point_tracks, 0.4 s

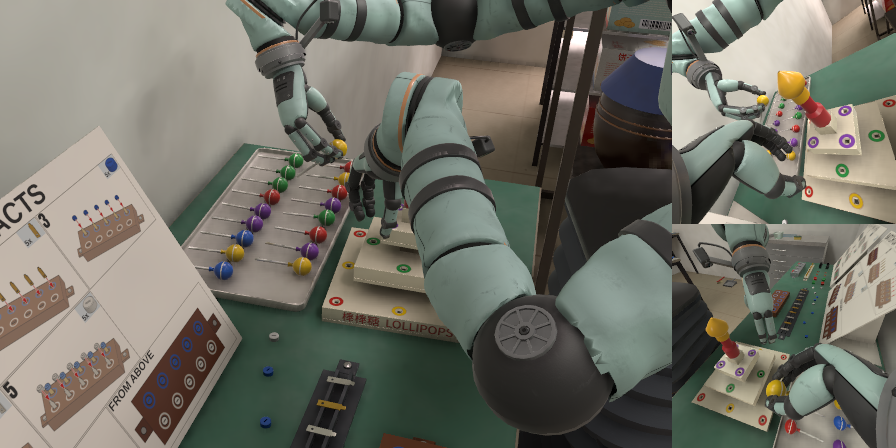R -2 -102 946, 64 60 47, -29 76 -57, 18, tips 13 23 104, 21 53 106, 6 54 105. L 46 -6 860, -1 83 55, 48 49 -73, 32, tips 13 -17 105, 20 -62 105, 5 -61 105. Base. Camera 1398, 2 -84 -54
0: (270.8, 80.9, 0.890)
1: (337.9, 134.8, 0.957)
2: (329.3, 155.1, 0.936)
3: (0.013, 0.023, 0.104)
4: (0.021, 0.053, 0.106)
5: (0.006, 0.054, 0.105)
10: (378.0, 126.4, 0.794)
11: (385.6, 228.9, 0.841)
12: (363.1, 207.9, 0.879)
13: (0.013, -0.017, 0.105)
14: (0.020, -0.062, 0.105)
15: (0.005, -0.061, 0.105)
base: (0.000, 0.000, 0.000)

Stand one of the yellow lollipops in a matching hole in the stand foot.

0: (270.5, 80.9, 0.890)
1: (336.2, 138.5, 0.953)
2: (331.1, 150.7, 0.940)
3: (0.014, 0.037, 0.100)
4: (0.019, 0.045, 0.104)
5: (0.005, 0.048, 0.103)
10: (389.9, 100.8, 0.813)
11: (380.7, 207.3, 0.842)
12: (367.8, 189.3, 0.887)
